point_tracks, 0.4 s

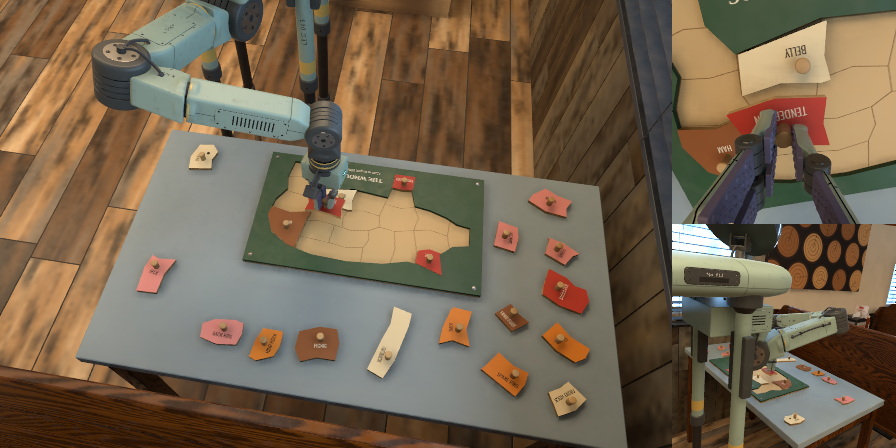R -24 -54 1181, -1 51 86, 93 33 -19, 12. Base. Camera 1069, 0 -51 -86
0: (323.8, 166.3, 1.078)
1: (317.8, 196.6, 1.184)
2: (331.1, 201.2, 1.178)
base: (0.000, 0.000, 0.000)

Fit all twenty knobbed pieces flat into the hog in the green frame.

0: (326.1, 174.0, 1.105)
1: (321.0, 203.1, 1.211)
2: (332.3, 206.9, 1.205)
